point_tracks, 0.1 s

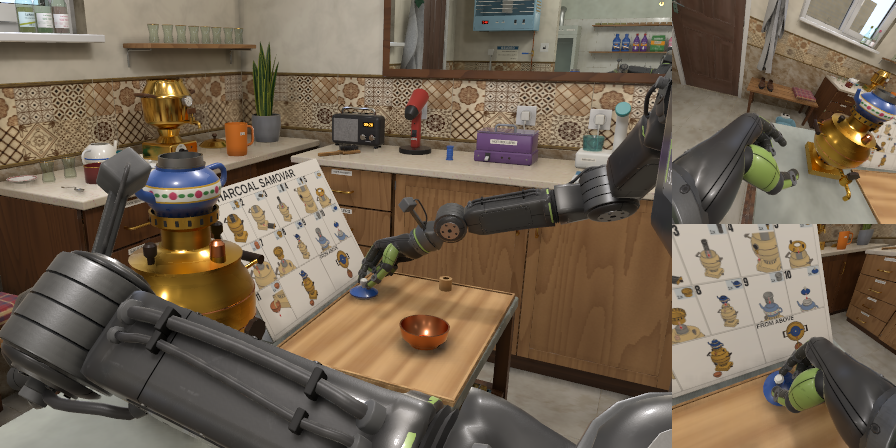R 65 121 1273, -58 81 -4, -43 -26 87, 9, tips 15 30 124, 16 63 125, 6 44 75, -10 40 66, -22 39 59. L -200 98 531, 19 33 93, 97 7 -22, 24, tips 15 -20 124, 15 -74 125, 7 -44 74, -10 -40 66, -22 -39 59. Base. Camera 1279, 0 -96 -28
0: (397.6, 233.9, 1.278)
1: (368.5, 281.6, 1.261)
2: (362.2, 277.0, 1.286)
3: (0.015, 0.030, 0.124)
4: (0.016, 0.063, 0.125)
5: (0.006, 0.044, 0.075)
6: (-0.010, 0.040, 0.066)
7: (-0.022, 0.039, 0.059)
10: (21.2, 304.9, 0.420)
11: (134.1, 334.8, 0.526)
12: (90.0, 329.3, 0.536)
13: (0.015, -0.020, 0.124)
14: (0.015, -0.074, 0.125)
15: (0.007, -0.044, 0.074)
16: (-0.010, -0.040, 0.066)
17: (-0.022, -0.039, 0.059)
base: (0.000, 0.000, 0.000)

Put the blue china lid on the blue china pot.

0: (397.6, 233.9, 1.278)
1: (367.9, 281.1, 1.263)
2: (362.8, 277.5, 1.283)
3: (0.015, 0.034, 0.124)
4: (0.016, 0.058, 0.125)
10: (21.1, 305.1, 0.420)
11: (133.9, 334.8, 0.527)
12: (90.0, 329.4, 0.536)
